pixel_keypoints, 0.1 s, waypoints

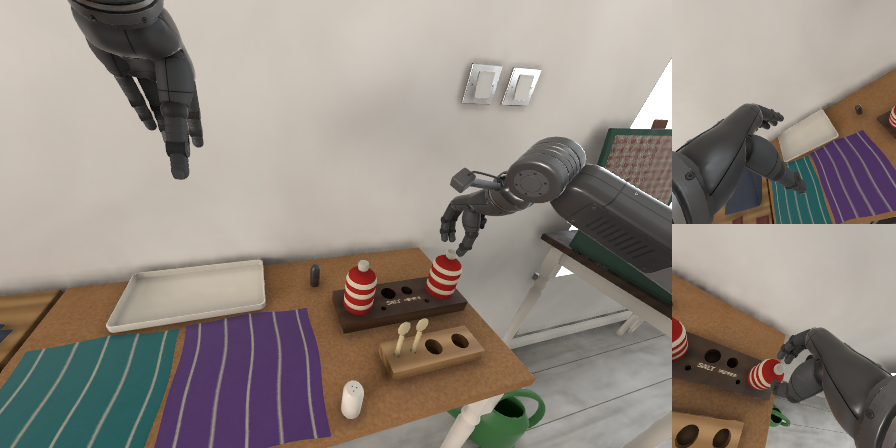R 246 39 553, -7 86 51, -9 -52 85, 35, tips 15 22 125, 24 71 125, 6 72 126, -10 40 66, -21 39 60. L -173 -85 310, -7 86 51, 32 50 -80, 96, tips 15 12 123, 21 -106 124, 4 -106 125, -13 -107 122, -28 -104 102. Base. Head -19 19. Camera 479, 7 -86 -51

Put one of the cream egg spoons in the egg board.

R632458448620555444606527459t500499500i500500500m500500500r500500499l500500500 L324198499344414498356371499 B499500500
